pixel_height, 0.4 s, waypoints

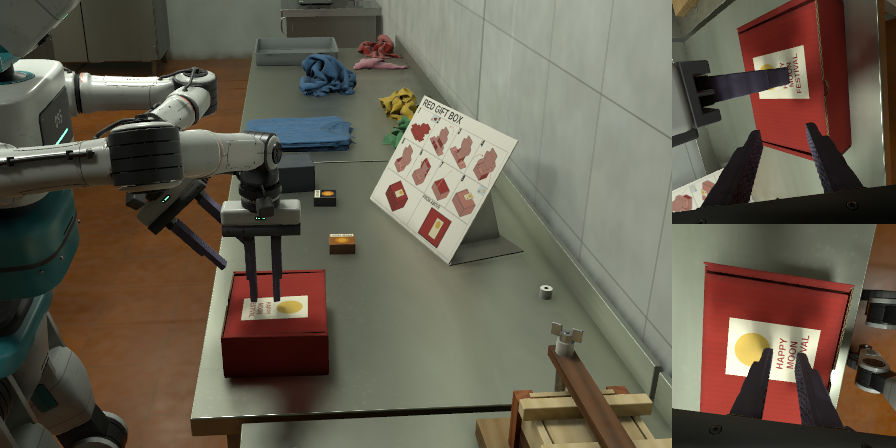R -127 643 1185, 0 100 0, -100 0 -4, 28. L -189 591 1250, 68 73 2, -73 68 -3, 53. Base. Camera 750, 0 40 92, 100 1 0

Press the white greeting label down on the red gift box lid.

R262305082500500501500 L246223172500500522517 B501500500
